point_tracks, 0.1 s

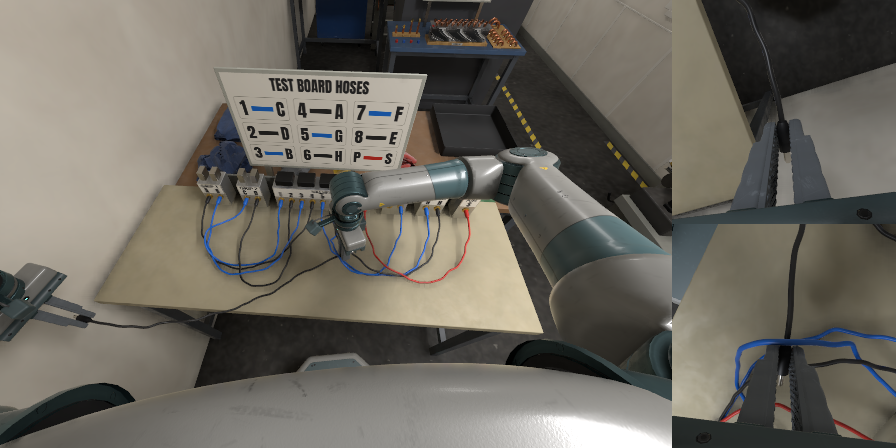R 24 84 713, -1 56 83, -33 -78 52, 12. L -592 222 583, 0 56 83, -23 81 -54, 12. Base. Head -5 56. Camera 763, 0 -56 -83
0: (344.9, 229.9, 0.614)
1: (345.2, 257.1, 0.705)
2: (341.3, 247.6, 0.722)
10: (29.5, 302.6, 0.483)
11: (76.4, 324.8, 0.574)
12: (87.1, 310.8, 0.591)
base: (0.000, 0.000, 0.000)
head: (-0.087, 0.977)

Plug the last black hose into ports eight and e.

0: (350.3, 220.0, 0.619)
1: (349.1, 246.2, 0.714)
2: (346.1, 240.6, 0.724)
10: (71.3, 272.5, 0.514)
11: (111.6, 295.3, 0.609)
12: (118.1, 287.7, 0.619)
